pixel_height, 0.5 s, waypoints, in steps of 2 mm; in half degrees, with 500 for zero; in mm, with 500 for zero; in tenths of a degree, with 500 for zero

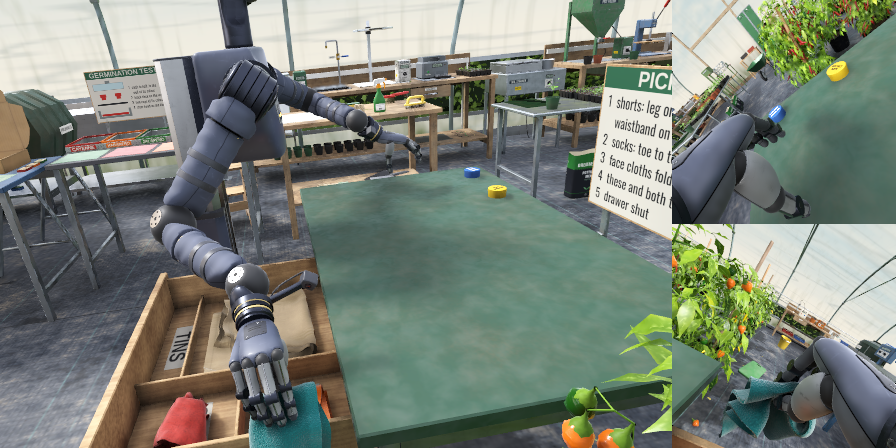R -109 465 468, 25 82 -52, 11 -56 -82, 6, tips 9 32 125, 21 50 126, 4 56 127, -13 51 123, -28 49 109. L 199 409 1475, 26 97 3, -96 26 -13, 88, tips 15 5 124, 21 -98 126, 4 -99 126, -13 -99 122, -27 -99 105. Base. Camera 1317, -3 38 92, 100 9 0

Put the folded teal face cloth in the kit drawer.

R287400424502500500494t509531489i499484493m500489495r501495498l500500500 L404163454t500499500i500500500m500500500r500500499l500500500 B500500500
